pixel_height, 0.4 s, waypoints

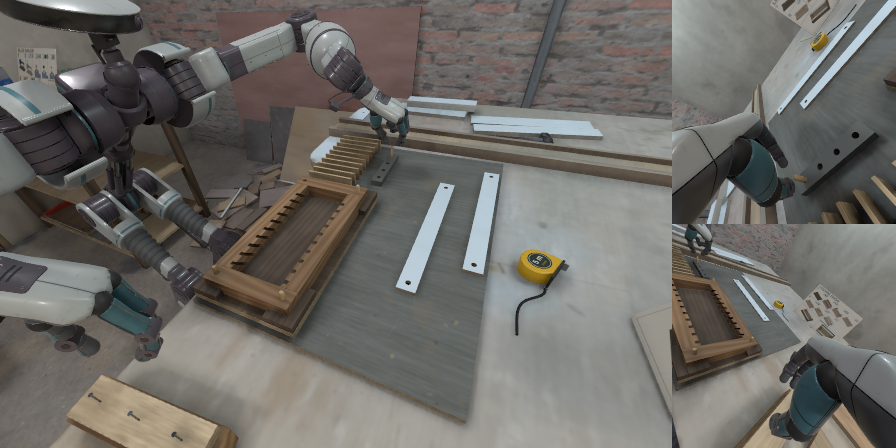R -302 341 197, 0 100 0, 100 0 8, 53, tips 21 21 153, 30 94 155, 6 95 155. L 141 434 888, 19 94 29, -90 5 43, 8, tips 21 -38 153, 23 -79 155, 8 -54 93. Base. Camera 525, -5 65 76, 100 8 0

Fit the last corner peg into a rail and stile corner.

R116341184500499500499t500500500i500500500 L392139091500500500499t500500500i500500500m500500500 B500500500
